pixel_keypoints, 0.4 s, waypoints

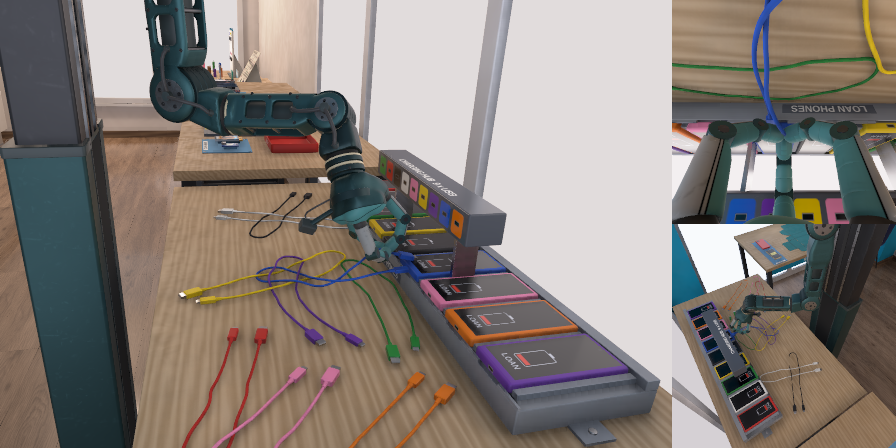R 87 48 850, 47 77 44, 21 -58 79, 0, tips 0 -8 137, 7 4 137, -4 2 137. Base. Camera 412, 4 -93 -36

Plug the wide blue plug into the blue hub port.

R505450552525532573521520575t500511492i487492489m513493488 B500500500
